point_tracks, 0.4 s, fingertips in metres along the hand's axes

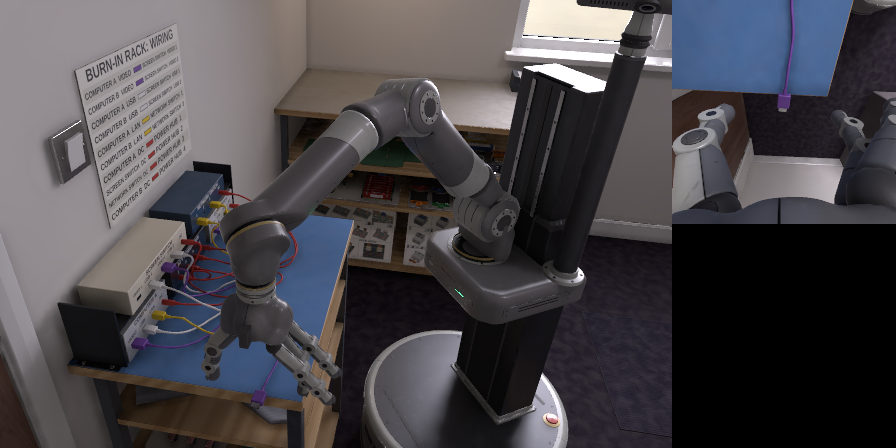R -131 258 906, -5 87 49, 98 13 -13, 135, tips 0 -80 176, 30 124 157, 0 78 179, -30 125 157. Base. Camera 756, 3 -85 -52
0: (255.9, 320.2, 0.848)
1: (213.4, 368.4, 0.916)
2: (302.0, 383.8, 0.896)
3 thumb: (0.000, -0.080, 0.176)
4 index: (0.030, 0.124, 0.157)
5 middle: (0.000, 0.078, 0.179)
6 ring: (-0.030, 0.125, 0.157)
base: (0.000, 0.000, 0.000)

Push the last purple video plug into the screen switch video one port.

0: (262.5, 315.7, 0.865)
1: (222.9, 368.4, 0.919)
2: (294.6, 383.4, 0.903)
3 thumb: (0.000, -0.069, 0.176)
4 index: (0.030, 0.125, 0.157)
5 middle: (0.000, 0.059, 0.178)
6 ring: (-0.030, 0.125, 0.156)
